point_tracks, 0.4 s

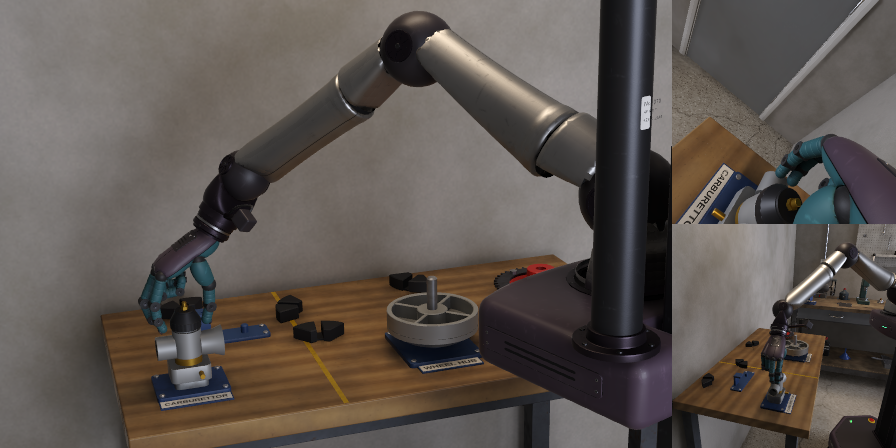R -230 143 1688, 4 95 31, -95 14 -29, 54, tips 15 12 125, 24 81 125, 7 81 125, -10 40 66, -21 39 60. Camera 1563, -4 -95 -30
0: (175.4, 242.8, 1.651)
1: (206.4, 314.1, 1.699)
2: (158.3, 322.0, 1.678)
3: (0.015, 0.012, 0.125)
4: (0.024, 0.081, 0.125)
5: (0.007, 0.081, 0.125)
6: (-0.010, 0.040, 0.066)
7: (-0.021, 0.039, 0.060)

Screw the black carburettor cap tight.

0: (177.6, 241.7, 1.655)
1: (197.6, 310.2, 1.716)
2: (170.3, 324.5, 1.665)
3: (0.015, 0.021, 0.124)
4: (0.023, 0.076, 0.125)
5: (0.007, 0.076, 0.125)
6: (-0.010, 0.040, 0.065)
7: (-0.021, 0.039, 0.059)
